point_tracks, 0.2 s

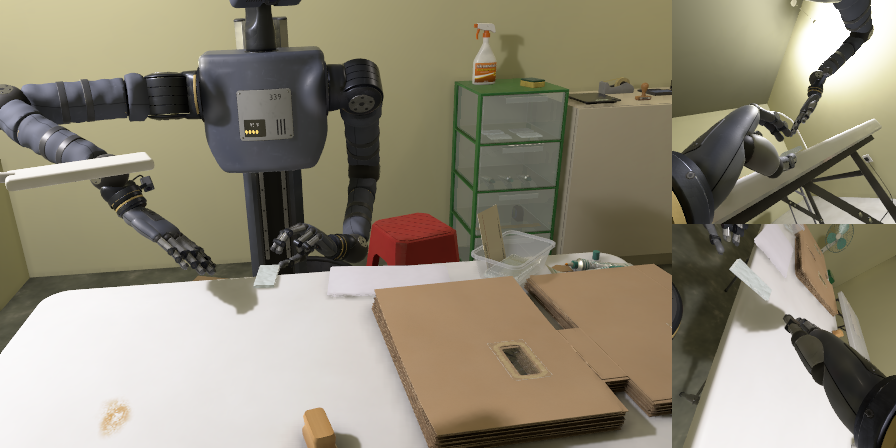R -334 99 1140, -2 99 14, 97 5 -25, 30, tips 55 104 75, 27 143 97, 4 154 102, -17 145 98, -40 123 85. L -122 71 1307, -69 51 -52, 20 82 54, 27, tips 15 -26 124, 24 -68 125, 6 -68 125, -10 -40 66, -21 -39 59. Camera 550, -3 -93 -36
0: (161.8, 212.7, 1.124)
1: (151.5, 273.0, 1.146)
2: (174.5, 275.0, 1.134)
3: (0.055, 0.104, 0.075)
4: (0.027, 0.143, 0.097)
5: (0.004, 0.154, 0.102)
6: (-0.017, 0.145, 0.098)
7: (-0.040, 0.123, 0.085)
10: (318.1, 227.1, 1.369)
11: (282.8, 263.1, 1.320)
12: (277.5, 246.3, 1.294)
13: (0.015, -0.026, 0.124)
14: (0.024, -0.068, 0.125)
15: (0.006, -0.068, 0.125)
16: (-0.010, -0.040, 0.066)
17: (-0.021, -0.039, 0.059)

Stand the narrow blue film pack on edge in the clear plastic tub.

0: (150.5, 214.9, 1.106)
1: (140.1, 276.1, 1.129)
2: (163.3, 278.2, 1.116)
4: (0.028, 0.143, 0.098)
10: (312.1, 229.3, 1.371)
11: (276.4, 265.2, 1.322)
12: (270.5, 248.3, 1.298)
